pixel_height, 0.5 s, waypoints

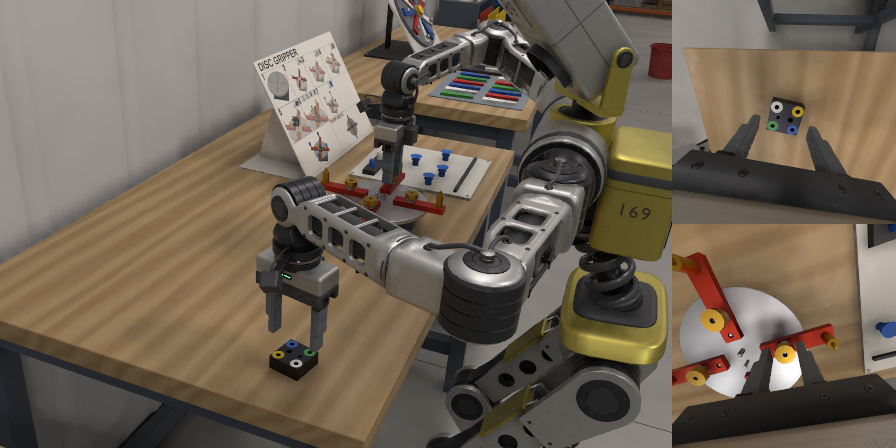R 146 571 1366, 0 100 0, 45 0 89, 34. L -30 600 828, 0 100 0, -83 0 56, 65. Base. Camera 662, 2 45 89, 100 -5 0

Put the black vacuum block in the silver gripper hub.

R391173091500419500467 L294331062 B500500500
